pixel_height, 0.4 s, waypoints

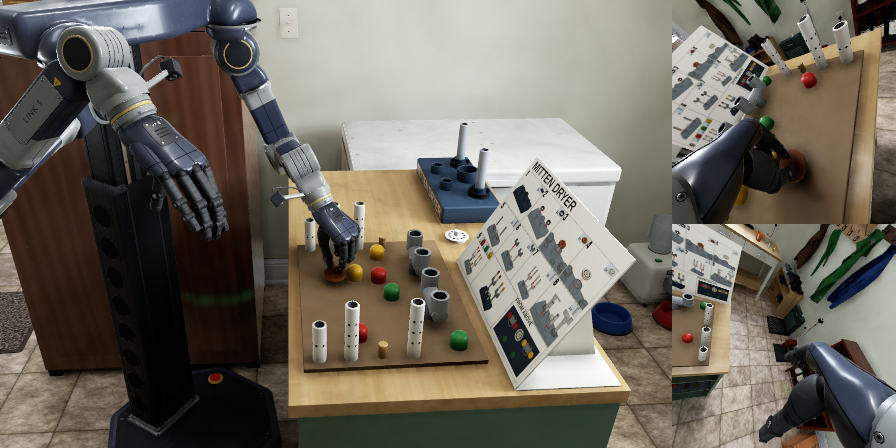R -202 386 732, 0 100 0, 86 0 -52, 96, tips 15 -12 123, 21 106 124, 4 106 125, -13 107 122, -28 104 102. L 5 710 1104, 0 100 0, -77 0 64, 1, tips 15 -34 124, 16 -57 126, 6 -44 69, -10 -40 61, -21 -40 55. Base. Camera 756, 0 48 88, 100 -1 0

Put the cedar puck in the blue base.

R186213370 L335264050500500500499t502481493i503519492m500500496r500499496l500500497 B500500500
